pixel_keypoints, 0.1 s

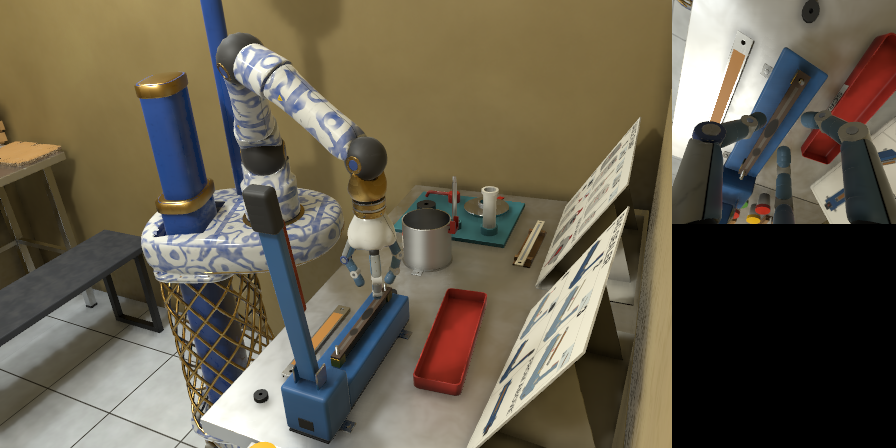R 75 111 1097, 10 89 44, 88 13 -46, 46, tips 0 -31 147, 27 15 147, -27 15 146. Base. Camera 1533, -10 -89 -45

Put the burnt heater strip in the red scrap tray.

R532508495520587496554596493t500500500i501500500m500500500 B500500500
